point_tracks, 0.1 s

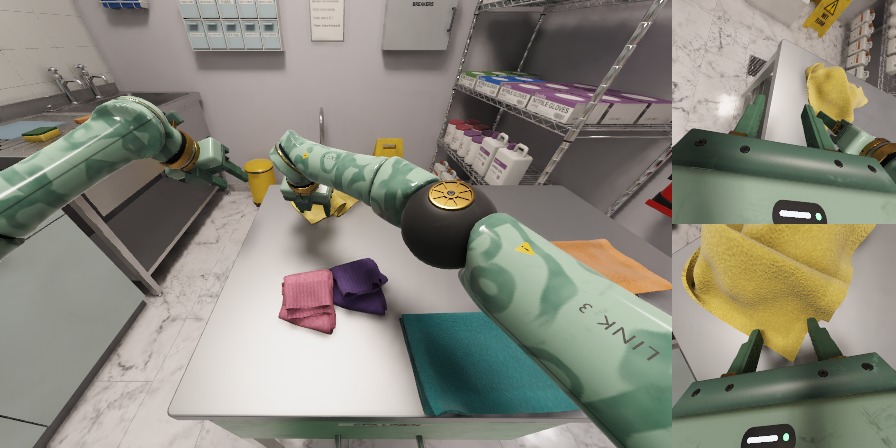R -57 -39 603, 9 41 91, 98 14 -16, 60. L -246 -105 534, 27 19 94, 94 -24 -23, 50. Base. Head 0 40. Camera 1221, 0 -77 -64
0: (304.4, 183.0, 0.495)
1: (299.7, 206.7, 0.610)
2: (328.4, 210.6, 0.597)
10: (186.3, 154.9, 0.421)
11: (244.1, 174.8, 0.526)
12: (219.5, 183.1, 0.542)
base: (0.000, 0.000, 0.000)
head: (0.000, 0.697)

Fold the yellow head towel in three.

0: (305.0, 183.8, 0.498)
1: (300.1, 207.1, 0.613)
2: (328.7, 211.0, 0.600)
10: (186.4, 154.9, 0.421)
11: (244.2, 174.8, 0.526)
12: (219.6, 183.1, 0.542)
